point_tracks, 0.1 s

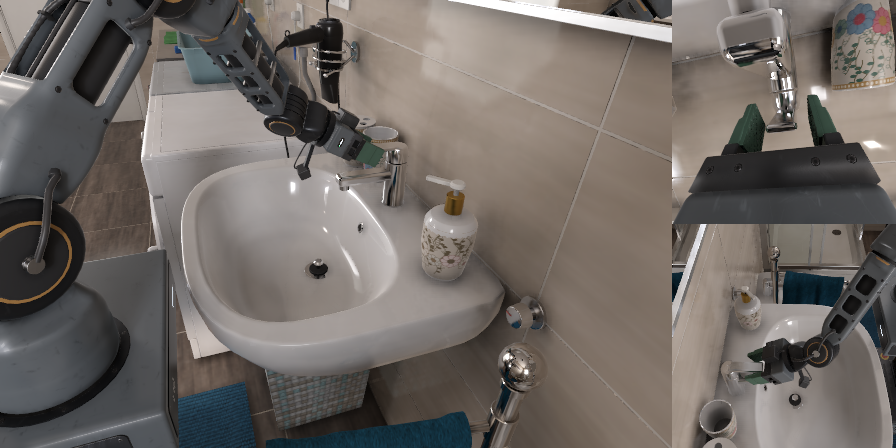R 65 -148 849, 81 28 51, -32 -52 80, 54. Camera 1333, 1 -84 -54
0: (317.1, 125.2, 0.788)
1: (374.6, 156.4, 0.819)
2: (360.6, 142.3, 0.878)

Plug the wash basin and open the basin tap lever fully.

0: (317.0, 125.1, 0.788)
1: (370.4, 152.4, 0.835)
2: (364.0, 145.9, 0.862)
